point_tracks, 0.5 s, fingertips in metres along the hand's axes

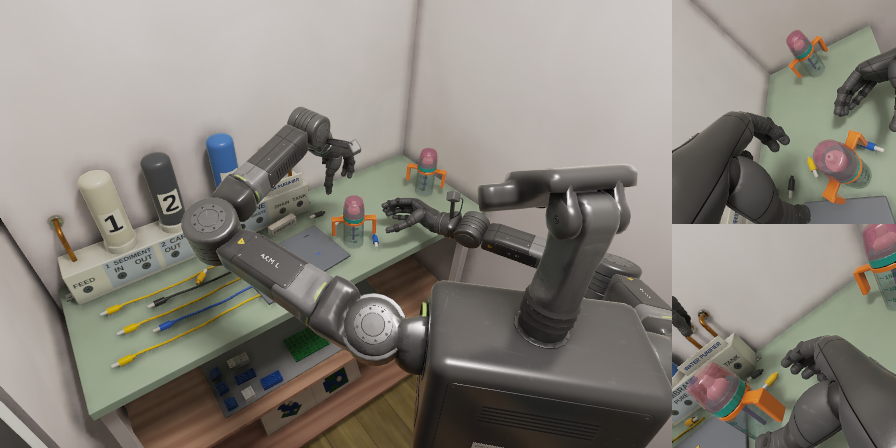R 142 -17 1185, -95 24 19, -1 -65 76, 80, tips 15 -1 125, 21 94 126, 4 94 126, -12 95 122, -28 95 107. L 5 -109 1112, -2 75 66, -52 56 -65, 71, tips 15 -4 125, 24 -90 126, 7 -90 126, -10 -40 66, -21 -39 60. Base. Camera 1703, -1 -76 -65
0: (431.9, 205.5, 1.162)
1: (389.6, 228.8, 1.147)
2: (385.8, 205.2, 1.223)
3 thumb: (0.015, -0.001, 0.125)
4 index: (0.021, 0.094, 0.126)
5 middle: (0.004, 0.094, 0.126)
6 ring: (-0.012, 0.095, 0.122)
7 little: (-0.028, 0.095, 0.107)
10: (338.4, 138.0, 1.033)
11: (327.7, 188.8, 1.083)
12: (346.0, 171.1, 1.142)
13 thumb: (0.015, -0.004, 0.125)
14 index: (0.024, -0.090, 0.126)
15 middle: (0.007, -0.090, 0.126)
16 ring: (-0.010, -0.040, 0.066)
17 little: (-0.021, -0.039, 0.060)
base: (0.000, 0.000, 0.000)

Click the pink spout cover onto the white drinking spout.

done
